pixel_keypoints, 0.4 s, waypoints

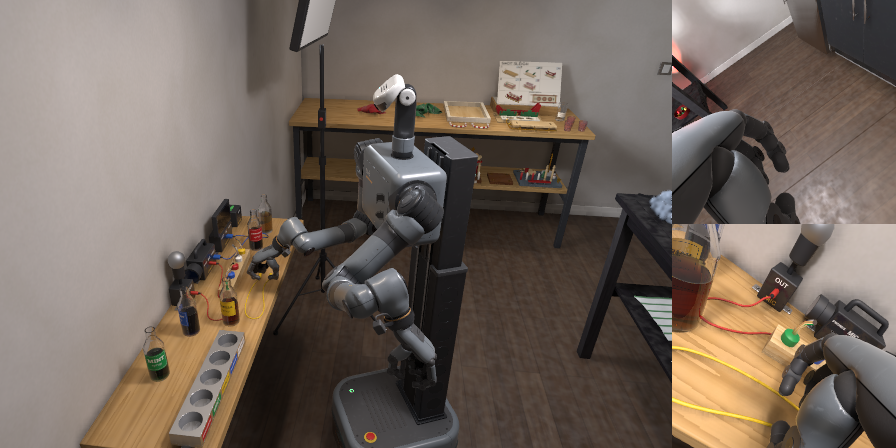R -253 194 1754, -2 90 43, -99 -8 13, 14, tips 18 24 108, 26 65 109, 6 44 75, -13 40 67. L 156 346 1094, -25 89 38, -95 -31 10, 10, tips 17 -28 108, 26 -65 109, 6 -44 75, -13 -41 67. Base. Camera 1084, 1 -87 -49

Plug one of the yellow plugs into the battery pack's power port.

R425545493430591491424591490t500505499i500496499m500500499r500500499 L587668500562729500578738500t500500500i500500500m500500500r500500500 B500500500
